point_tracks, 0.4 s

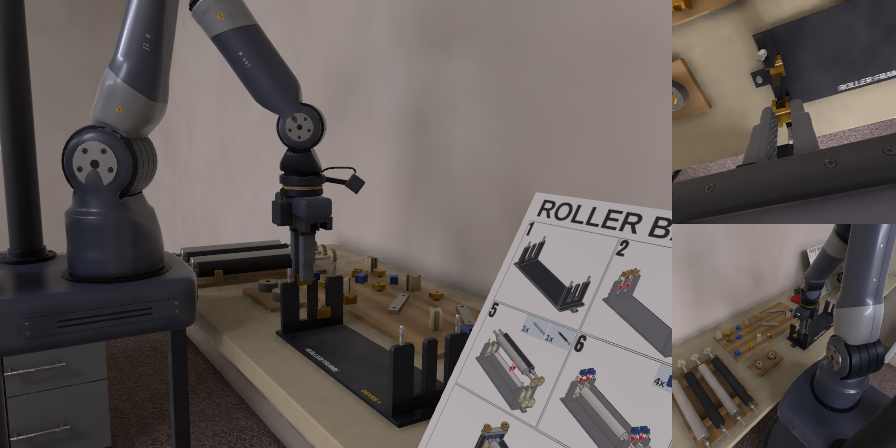R -52 74 946, -1 98 18, 48 16 -86, 16. Base. Camera 337, 0 -99 -17
0: (301.4, 194.1, 0.925)
1: (296.8, 267.9, 0.962)
2: (306.8, 273.1, 0.930)
base: (0.000, 0.000, 0.000)

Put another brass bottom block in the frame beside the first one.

0: (301.1, 200.8, 0.927)
1: (297.5, 274.8, 0.960)
2: (305.3, 279.0, 0.935)
